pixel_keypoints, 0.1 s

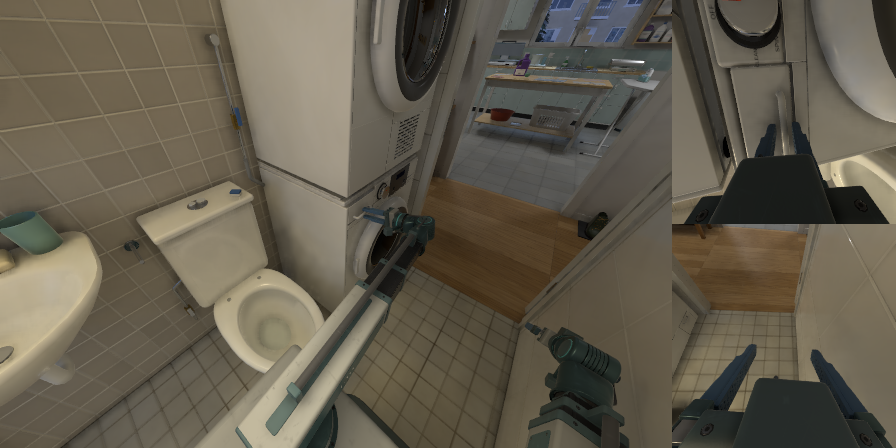R 594 318 628, 49 24 84, 71 44 -54, 80. L 120 -43 890, -71 -24 66, 18 85 50, 22. Camera 1295, 0 -78 -63

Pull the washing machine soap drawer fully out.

R725682500689649500732687500 L554493503529489503527475502
